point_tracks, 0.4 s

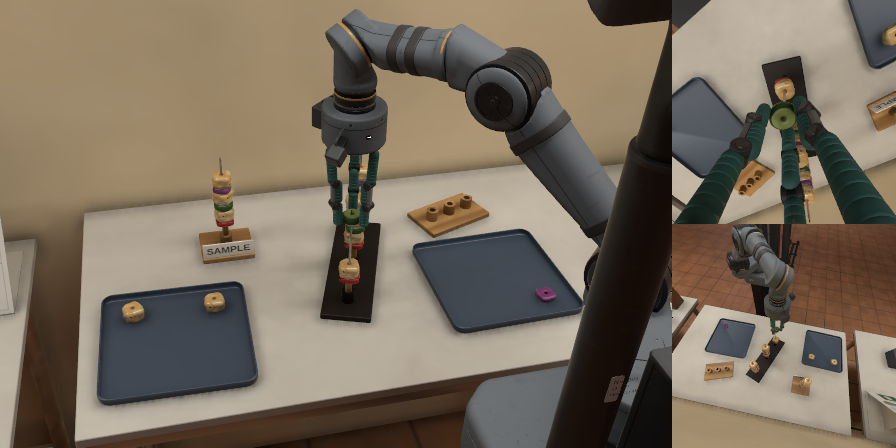R 26 -18 1289, -1 81 58, -91 23 -34, 33. Base. Camera 939, 2 -81 -58
0: (352.4, 148.8, 1.219)
1: (365.1, 208.4, 1.298)
2: (336.0, 215.6, 1.280)
base: (0.000, 0.000, 0.000)

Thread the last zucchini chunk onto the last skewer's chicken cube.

0: (350.8, 184.1, 1.257)
1: (361.6, 240.3, 1.335)
2: (335.9, 246.9, 1.319)
